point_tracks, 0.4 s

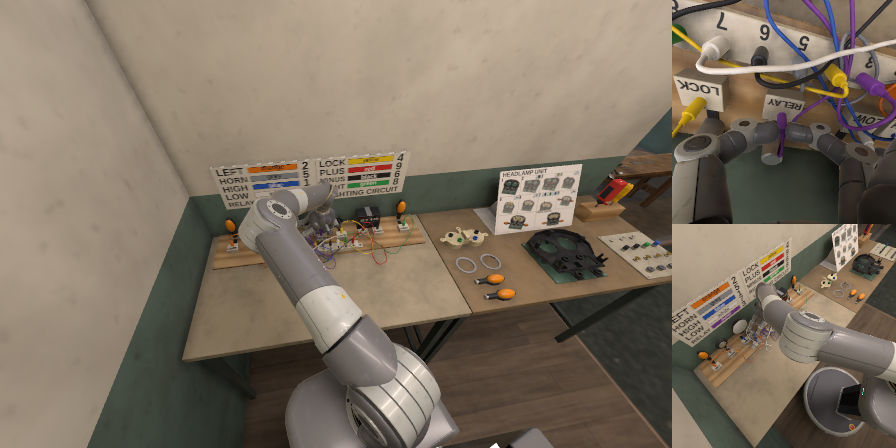R -72 38 1140, -10 54 84, -94 22 -26, 5, tips 0 -17 157, 30 126 155, 0 12 159, -30 121 160. Base. Camera 889, 0 -71 -71
0: (320.9, 216.5, 1.040)
1: (322.1, 230.5, 1.144)
2: (316.9, 231.8, 1.137)
3: (0.000, -0.017, 0.157)
4: (0.030, 0.126, 0.155)
5: (0.000, 0.012, 0.159)
6: (-0.030, 0.121, 0.160)
base: (0.000, 0.000, 0.000)

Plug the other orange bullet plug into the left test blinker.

0: (320.2, 218.9, 1.049)
1: (321.7, 232.5, 1.153)
2: (317.6, 233.6, 1.148)
3: (0.000, -0.001, 0.148)
4: (0.030, 0.120, 0.160)
5: (0.000, -0.011, 0.144)
6: (-0.030, 0.113, 0.166)
